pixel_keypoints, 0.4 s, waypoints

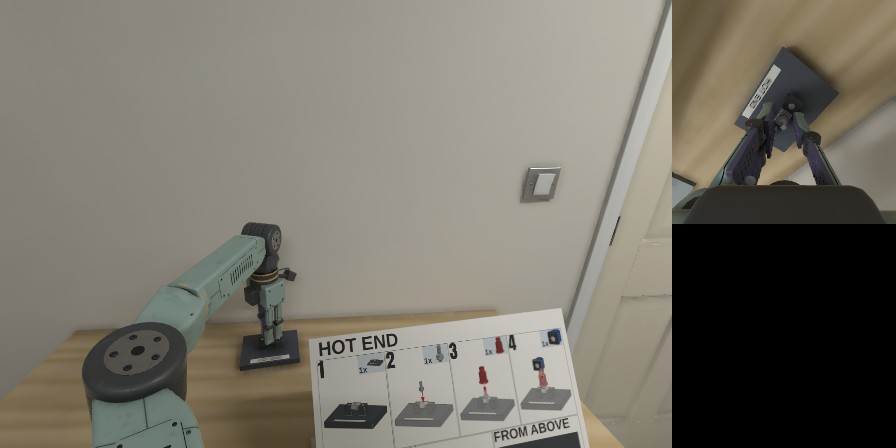R -165 263 754, -1 94 34, -72 -24 65, 23. Base. Camera 1372, 0 -94 -34

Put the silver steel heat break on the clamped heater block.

R428594498441656520423658477
